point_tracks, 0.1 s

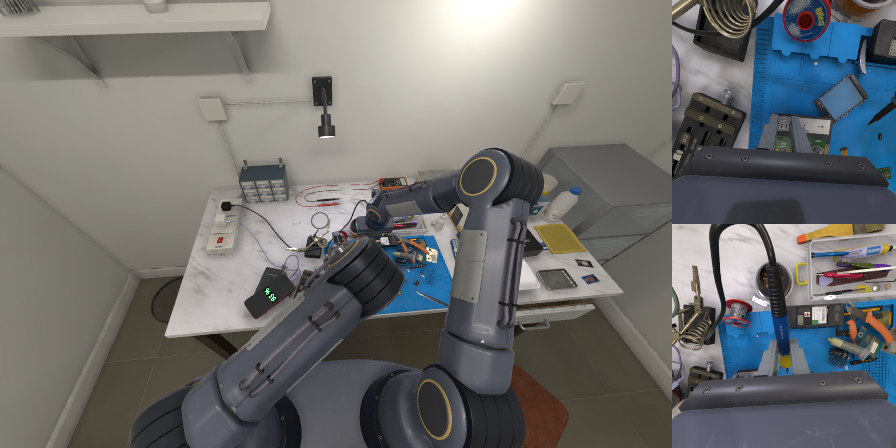R 117 42 886, -3 40 91, 100 -6 6, 16. L 17 171 893, -1 39 92, 99 -10 5, 17. Base. Head -6 50. Camera 828, 0 -64 -77
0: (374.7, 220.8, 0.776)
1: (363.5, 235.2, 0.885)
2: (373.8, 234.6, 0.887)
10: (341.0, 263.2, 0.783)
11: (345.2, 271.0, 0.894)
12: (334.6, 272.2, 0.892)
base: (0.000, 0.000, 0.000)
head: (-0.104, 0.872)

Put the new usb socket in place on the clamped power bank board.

0: (374.8, 220.8, 0.776)
1: (365.9, 235.1, 0.885)
2: (371.5, 234.7, 0.886)
10: (341.2, 263.1, 0.783)
11: (344.2, 271.2, 0.894)
12: (335.7, 272.1, 0.892)
head: (-0.106, 0.870)
